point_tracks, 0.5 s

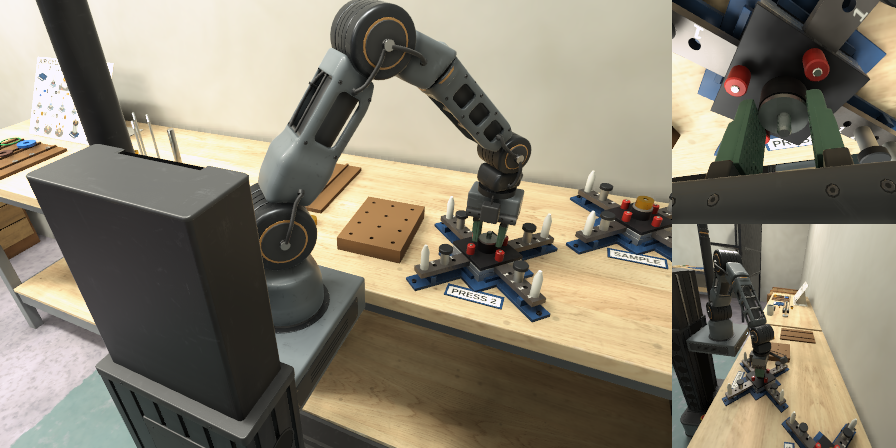R 313 23 912, 5 84 54, 88 22 -42, 36. Base. Camera 1465, -5 -84 -54
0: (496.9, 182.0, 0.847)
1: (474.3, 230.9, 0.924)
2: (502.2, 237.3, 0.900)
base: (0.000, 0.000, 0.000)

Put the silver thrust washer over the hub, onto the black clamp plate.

0: (497.0, 181.9, 0.846)
1: (471.5, 230.1, 0.926)
2: (505.2, 237.8, 0.898)
